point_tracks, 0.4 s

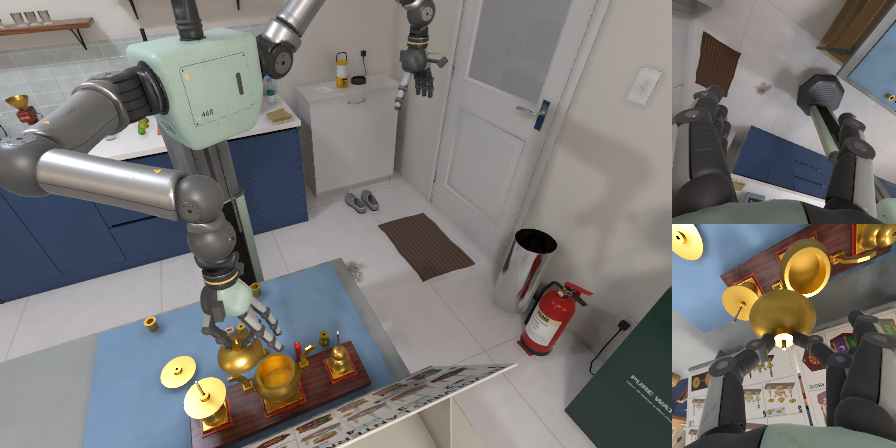R -197 232 693, 5 89 45, 100 -6 2, 17, tips 0 -19 145, 23 77 145, 0 16 146, -23 86 142. L 240 -398 1099, 3 78 63, -68 48 -56, 126, tips 0 76 145, 23 -74 147, 0 -74 147, -23 -74 147. Base. Camera 906, -3 -78 -63
0: (224.1, 291.4, 0.638)
1: (226.3, 340.4, 0.692)
2: (245.1, 339.1, 0.693)
3: (0.000, -0.019, 0.145)
4: (0.023, 0.077, 0.145)
5: (0.000, 0.016, 0.146)
6: (-0.023, 0.086, 0.142)
10: (415.3, 55.8, 1.023)
11: (397.6, 103.5, 1.058)
12: (423.3, 90.6, 1.140)
13: (0.000, 0.076, 0.145)
14: (0.023, -0.074, 0.147)
15: (0.000, -0.074, 0.147)
16: (-0.023, -0.074, 0.147)
base: (0.000, 0.000, 0.000)

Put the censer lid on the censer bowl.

0: (243.6, 299.7, 0.671)
1: (246.2, 344.7, 0.727)
2: (256.8, 345.8, 0.724)
3: (0.000, 0.001, 0.135)
5: (0.000, -0.013, 0.130)
6: (-0.023, 0.089, 0.140)
10: (415.3, 55.8, 1.024)
11: (397.7, 103.4, 1.059)
12: (423.3, 90.6, 1.141)
base: (0.000, 0.000, 0.001)
